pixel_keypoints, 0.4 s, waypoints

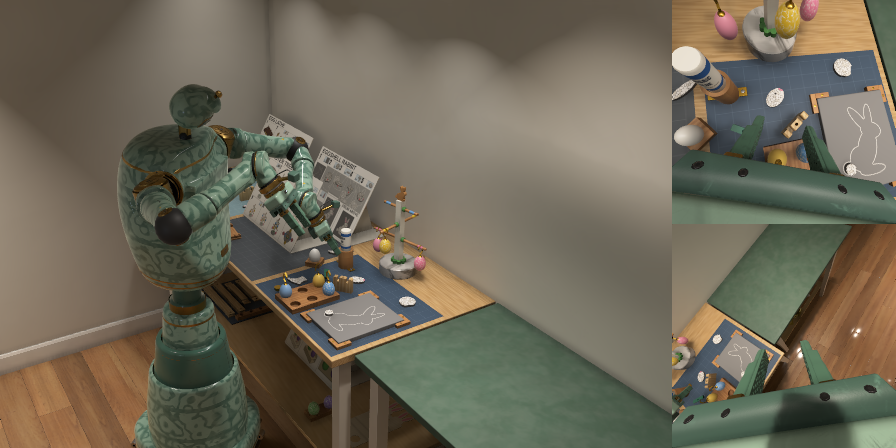R -91 8 2074, 59 78 21, -25 42 -87, 46. L -2 81 2649, 50 75 44, 18 41 -90, 54. Base. Camera 1368, 0 -90 -43

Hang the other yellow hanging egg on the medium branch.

R440451500 L458516482478558490468546487 B500500500
